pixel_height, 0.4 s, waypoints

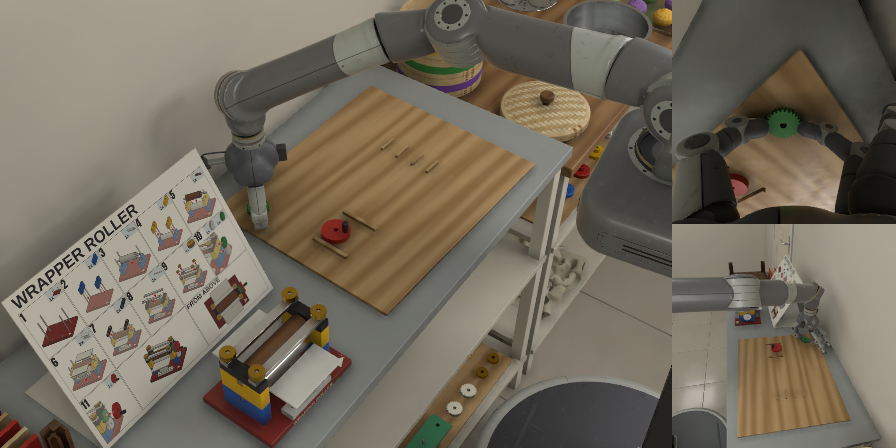R -171 1384 1400, 4 100 0, -13 0 99, 34, tips 0 -31 158, 30 124 157, 0 27 160, -30 124 157. Base. Camera 1397, -1 71 70, 100 2 0

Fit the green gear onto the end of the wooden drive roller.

R259206015500500500482t500508497i500489509m500486494r500489509 B500500500
